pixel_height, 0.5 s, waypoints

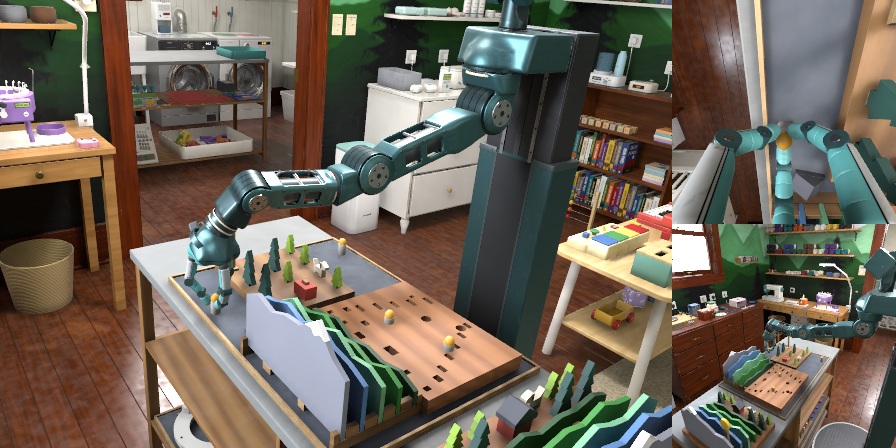R -205 603 1012, 0 100 0, 99 0 11, 13, tips 0 -14 151, 12 7 151, -14 8 151. Base. Camera 645, 3 39 92, 100 -6 0

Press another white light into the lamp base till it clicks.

R213243164500500500512t500527482i466480470m534480471 B500500500
